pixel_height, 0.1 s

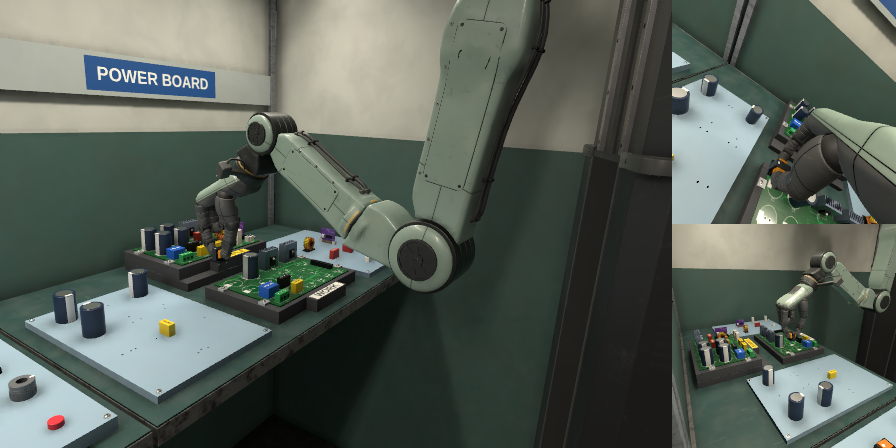R -220 266 833, 0 100 0, -81 0 59, 8, tips 19 36 148, 21 73 150, 9 54 76, -13 50 68. Camera 370, 1 24 97, 100 -4 0

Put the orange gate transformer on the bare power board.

R243242109500500499492t502519494i503480493m500500500r500500500
